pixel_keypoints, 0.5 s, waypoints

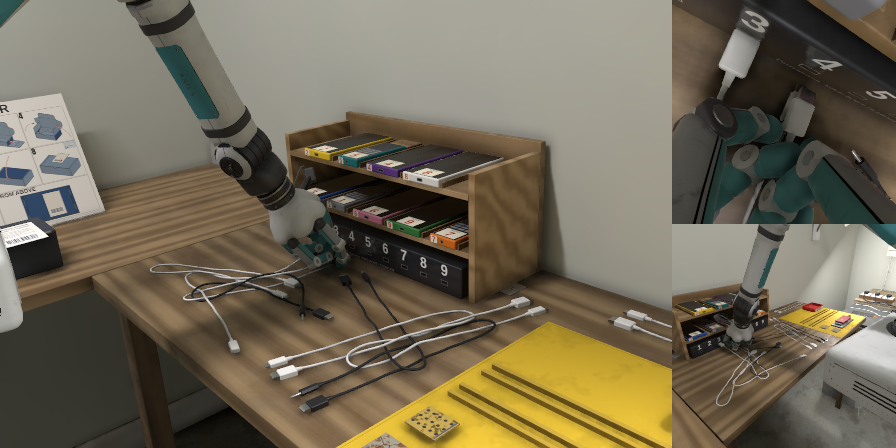R -9 63 1140, 54 70 48, 25 41 -88, 15, tips 0 -16 143, -21 7 90, 12 17 147, 11 3 116, 9 -9 115. Base. Camera 459, -7 -94 -34

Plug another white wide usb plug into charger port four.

R455480500491546498496558502t500502501i500499504m499498500r499495496l502505496 B500500500
